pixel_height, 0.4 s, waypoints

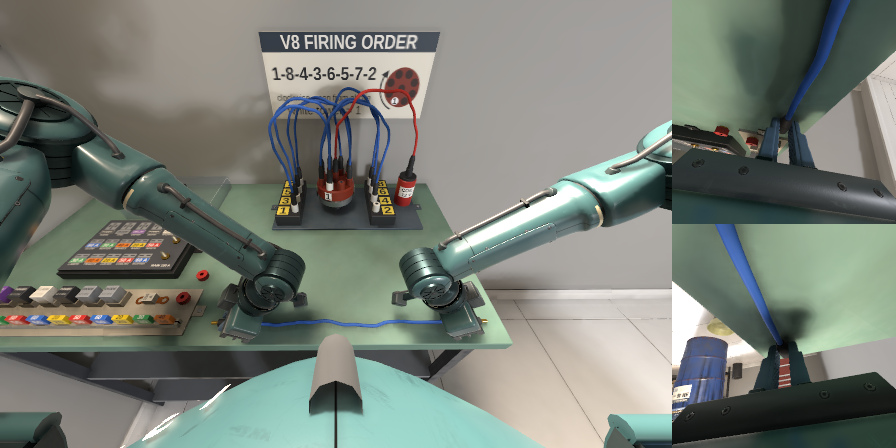R 268 443 197, 65 76 0, -1 1 100, 14. L -214 443 193, -64 77 1, -1 1 -100, 14. Base. Head 0 43. Camera 459, 0 68 73, 100 0 0

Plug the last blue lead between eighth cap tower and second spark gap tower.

R473309039504507510486 L225311040508489494486 B500500500
